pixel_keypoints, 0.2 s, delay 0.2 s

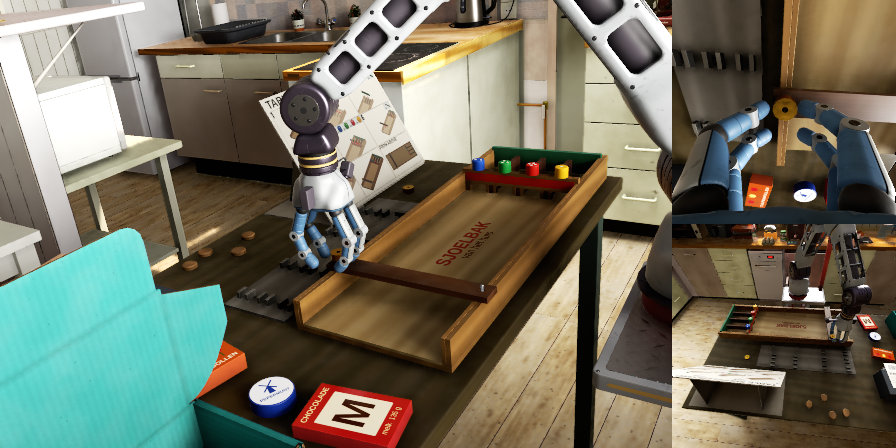R -7 53 1055, 13 91 39, 86 9 -50, 31, tips 19 -23 147, 18 23 146, -18 23 147, -18 -24 147. Base. Camera 543, -12 -91 -39

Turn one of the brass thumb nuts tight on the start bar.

R485442501488543496502548505t500507500i500494501m500493500r500506500 B500500500
